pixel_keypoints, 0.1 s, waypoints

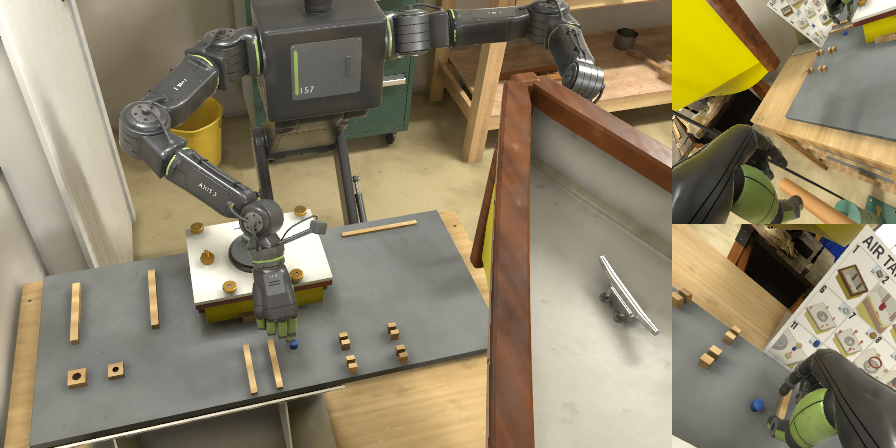R -95 199 1249, -1 71 70, 25 68 -69, 15, tips 15 26 124, 15 68 125, 6 44 75, -10 40 66, -22 39 59. L 436 -82 1376, -1 72 69, 38 -64 67, 22, tips 15 -21 124, 15 -73 125, 7 -43 74, -10 -40 66, -21 -39 60. Base. Camera 1095, 1 -71 -70

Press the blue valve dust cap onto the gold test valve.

R446594502448645500450664503t499500500i500500500m500499499r500500499l501500500 L719372501707430502702451499t500501500i500500500m500500500r500500499l500500500 B499500500
